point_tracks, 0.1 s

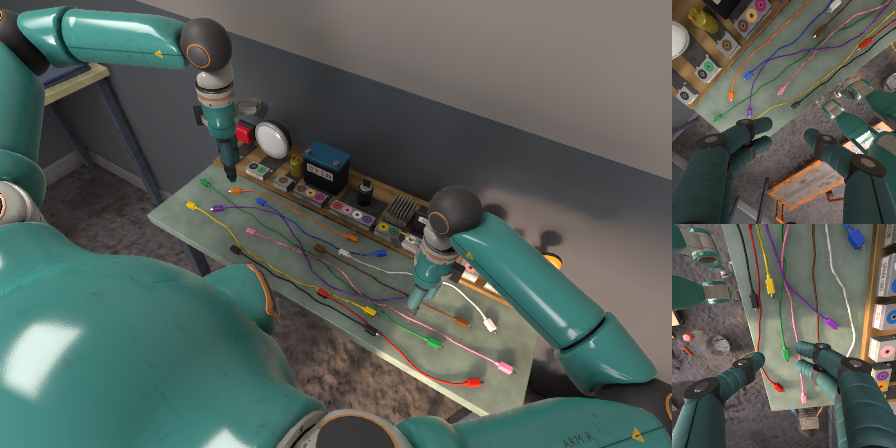R 159 138 665, -2 66 75, 59 -60 54, 33, tips 0 -30 146, 12 20 147, -12 20 147. L -210 -119 707, -8 62 78, 27 77 -58, 34, tips 0 31 145, 12 -21 146, -12 -21 146. Base. Camera 729, 5 -63 -77
0: (434.6, 259.3, 0.574)
1: (413.3, 306.7, 0.650)
2: (426.3, 286.6, 0.679)
3: (0.000, -0.030, 0.146)
4: (0.012, 0.020, 0.147)
5: (-0.012, 0.020, 0.147)
10: (219.2, 111.3, 0.613)
11: (230.8, 172.7, 0.691)
12: (228.2, 154.3, 0.723)
13: (0.000, 0.031, 0.145)
14: (0.012, -0.021, 0.146)
15: (-0.012, -0.021, 0.146)
base: (0.000, 0.000, 0.000)

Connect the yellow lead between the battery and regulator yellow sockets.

0: (423.1, 257.1, 0.582)
1: (405.6, 302.5, 0.661)
2: (415.7, 286.7, 0.684)
3: (0.000, -0.021, 0.146)
4: (0.012, 0.017, 0.146)
5: (-0.012, 0.017, 0.146)
10: (206.0, 117.0, 0.648)
11: (216.4, 172.9, 0.729)
12: (217.6, 158.3, 0.755)
13: (0.000, 0.024, 0.145)
14: (0.012, -0.018, 0.147)
15: (-0.012, -0.018, 0.147)
